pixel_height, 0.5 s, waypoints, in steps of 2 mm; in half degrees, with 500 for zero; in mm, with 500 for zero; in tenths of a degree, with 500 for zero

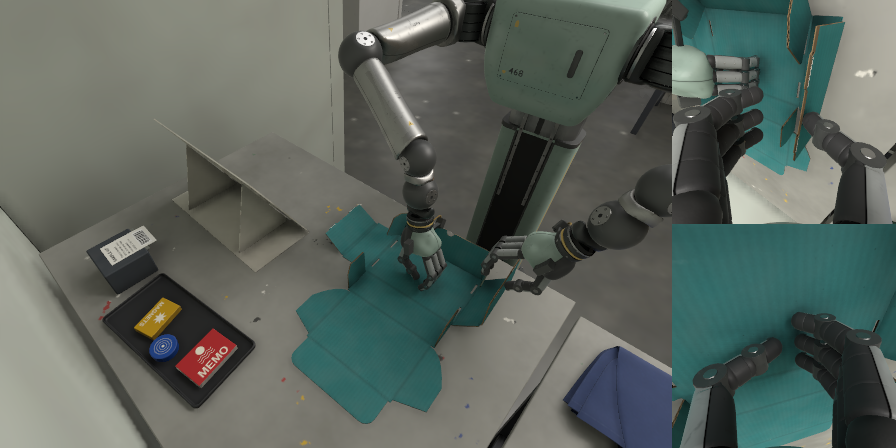R 187 764 571, 8 96 -25, 75 -23 -63, 11, tips 0 -11 139, 23 16 144, 0 18 146, -23 18 146. L 323 635 478, -44 86 26, 65 50 -57, 38, tips 0 28 145, 23 -28 146, 0 -28 146, -23 -28 146. Base. Camera 1583, -2 71 71, 100 3 0

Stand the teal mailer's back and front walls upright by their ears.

R419280401500501500509t500492505i500502502m500499500r500500500 L474292479477502462502t500501500i500499500m500499500r500499500 B500500500
